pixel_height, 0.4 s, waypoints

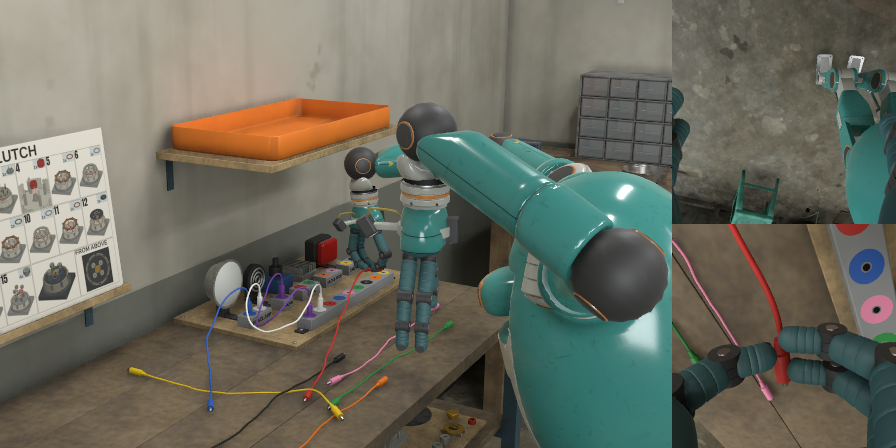R 76 640 1964, 10 99 -5, -61 10 78, 3, tips 0 -13 131, 12 5 131, -12 9 132. L 108 427 1120, 0 100 0, 25 0 97, 126, tips 0 75 145, 12 -74 147, -12 -74 147. Base. Camera 752, 0 26 96, 100 0 0

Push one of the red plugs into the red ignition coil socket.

R355264113488543533497t500521484i500484489m500482489 L421316325 B500500500
